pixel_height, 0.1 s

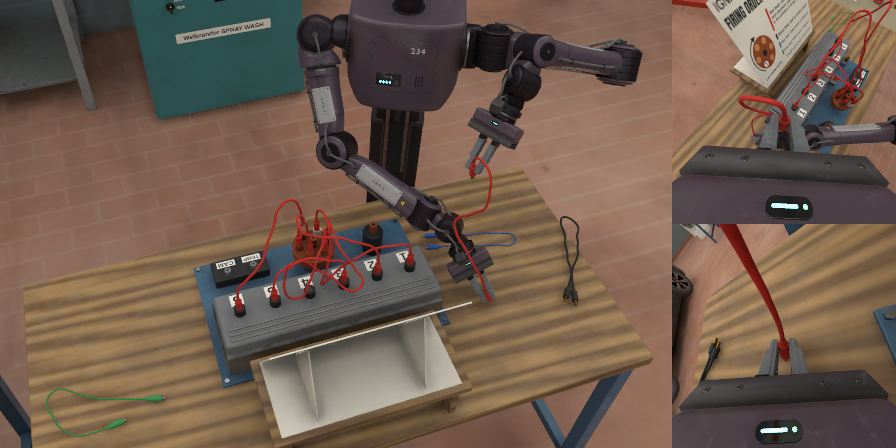R 410 1559 1099, 51 66 -56, -86 46 -24, 14. L 326 1162 1177, -43 77 -47, -73 0 68, 14. Base. Camera 1590, 1 76 65, 100 -1 0

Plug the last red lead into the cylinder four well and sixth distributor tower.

R487290048500500500486 L482167425500509500486 B500500500
